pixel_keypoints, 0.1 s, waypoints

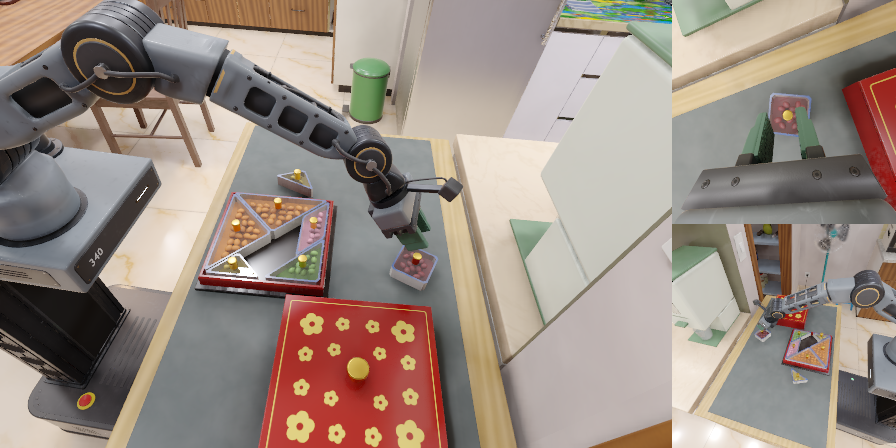R 144 20 640, 53 67 52, -26 71 -65, 30. Camera 599, 5 -66 -75

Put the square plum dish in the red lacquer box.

R559453505590509504588539504
